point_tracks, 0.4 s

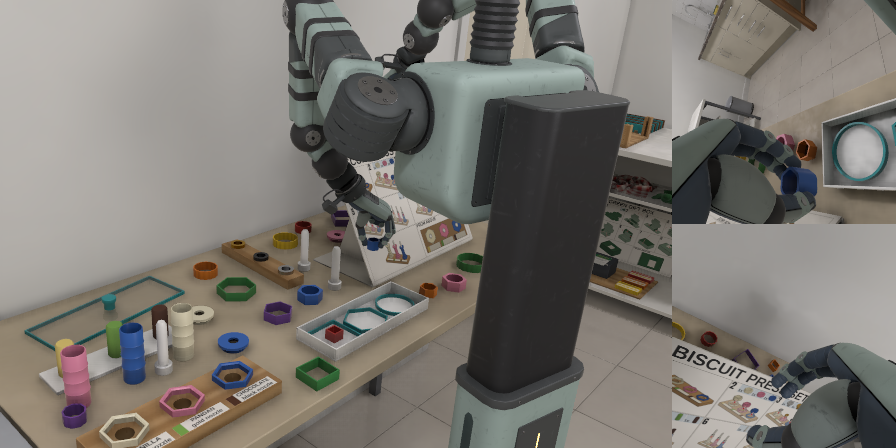R 116 -241 1427, -6 93 37, -31 -37 88, 37, tips 13 15 105, 20 64 105, 5 64 105, -9 34 56. L 78 36 1350, -4 84 55, -100 -3 -2, 19, tips 13 -23 105, 20 -54 105, 6 -55 105, -8 -36 47. Base. Camera 681, 5 -93 -38
0: (392.4, 57.5, 1.383)
1: (392.5, 116.1, 1.402)
2: (382.7, 110.5, 1.452)
3: (0.013, 0.015, 0.105)
4: (0.020, 0.064, 0.105)
5: (0.005, 0.064, 0.105)
6: (-0.009, 0.034, 0.056)
10: (376.7, 190.3, 1.284)
11: (363.2, 239.8, 1.350)
12: (381.8, 240.5, 1.350)
13: (0.013, -0.023, 0.105)
14: (0.020, -0.054, 0.105)
15: (0.006, -0.055, 0.105)
16: (-0.008, -0.036, 0.047)
base: (0.000, 0.000, 0.000)

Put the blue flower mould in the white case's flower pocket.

0: (392.5, 57.7, 1.383)
1: (392.6, 116.3, 1.402)
2: (382.8, 110.6, 1.452)
10: (401.0, 224.2, 1.292)
11: (390.2, 271.8, 1.358)
12: (401.8, 272.3, 1.357)
13: (0.014, -0.035, 0.102)
14: (0.019, -0.049, 0.103)
15: (0.005, -0.049, 0.103)
